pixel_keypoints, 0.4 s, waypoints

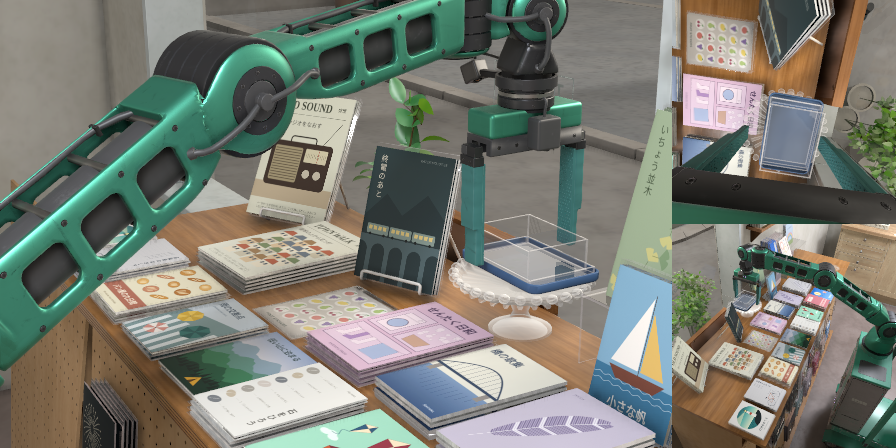R 219 23 1322, 2 95 31, 88 -17 45, 125. Camera 546, -2 -95 -31

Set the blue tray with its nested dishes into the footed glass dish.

R656305460599476459706446463
